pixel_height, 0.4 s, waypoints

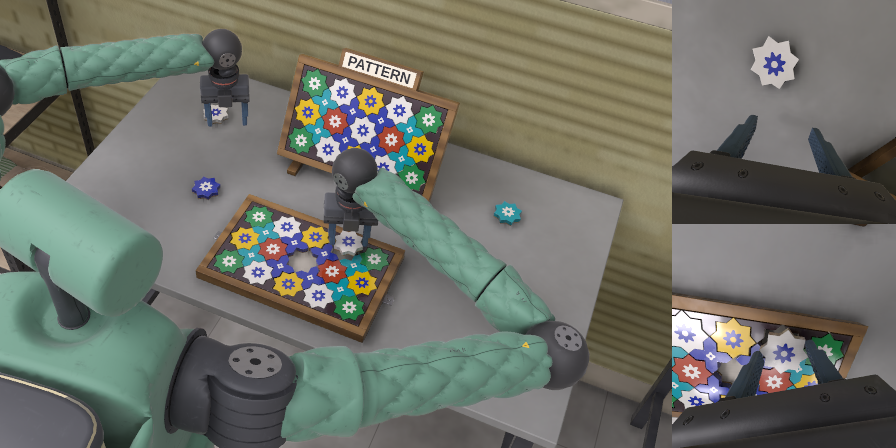R 86 1327 1091, 0 100 0, 100 0 -2, 58. L -203 1328 1451, 0 100 -1, 100 0 9, 72. Base. Camera 1384, 3 76 65, 100 -4 0

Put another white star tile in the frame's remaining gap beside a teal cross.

R345238058500500500491 L215103047501497500500 B500500500
